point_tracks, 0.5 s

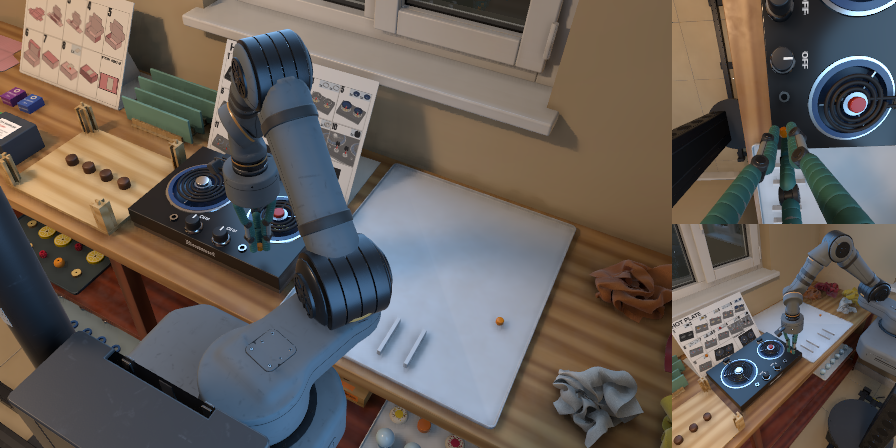R -155 38 1203, -1 72 69, -17 -68 71, 14. Base. Camera 982, 1 -71 -70
0: (253.2, 197.4, 1.119)
1: (259.2, 247.9, 1.191)
2: (257.8, 236.1, 1.215)
base: (0.000, 0.000, 0.000)

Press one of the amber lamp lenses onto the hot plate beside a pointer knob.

0: (233.8, 192.6, 1.145)
1: (241.1, 240.8, 1.219)
2: (239.3, 231.7, 1.238)
